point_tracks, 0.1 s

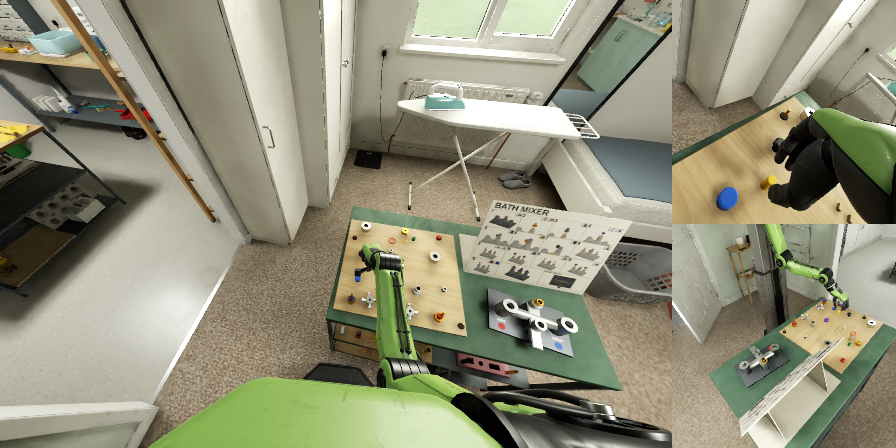R 118 152 854, 0 60 80, -11 -79 60, 25, tips 15 27 124, 24 67 126, 6 67 125, -10 40 66. Base. Camera 834, 0 -60 -80
0: (369.9, 246.5, 0.759)
1: (367.1, 268.3, 0.841)
2: (364.8, 257.6, 0.868)
3: (0.015, 0.027, 0.124)
4: (0.024, 0.067, 0.126)
5: (0.006, 0.067, 0.125)
6: (-0.010, 0.040, 0.066)
base: (0.000, 0.000, 0.000)

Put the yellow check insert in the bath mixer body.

0: (369.2, 249.6, 0.775)
1: (366.5, 270.6, 0.857)
2: (364.3, 260.0, 0.884)
3: (0.015, 0.026, 0.125)
4: (0.024, 0.067, 0.125)
